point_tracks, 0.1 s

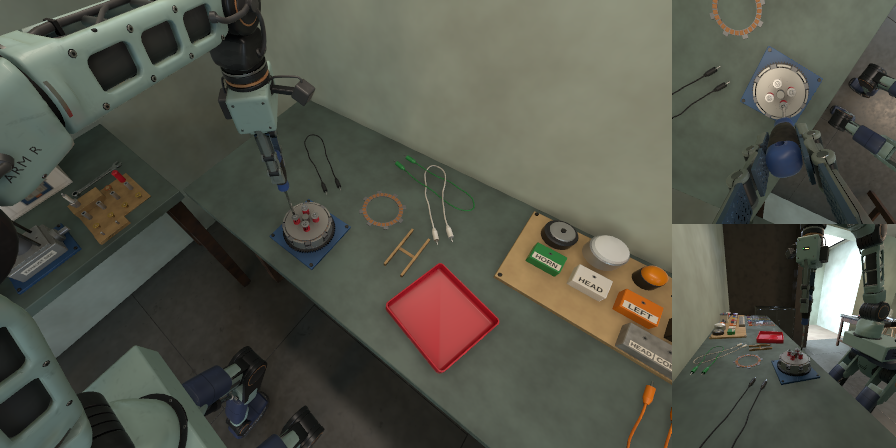R -116 -113 589, 6 53 84, 9 84 -54, 31. Base. Camera 689, -9 -53 -84
0: (259.0, 114.0, 0.487)
1: (276.0, 156.1, 0.602)
2: (275.4, 175.2, 0.575)
base: (0.000, 0.000, 0.000)

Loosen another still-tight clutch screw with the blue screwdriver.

0: (258.6, 114.2, 0.486)
1: (278.3, 161.3, 0.593)
2: (272.8, 168.9, 0.583)
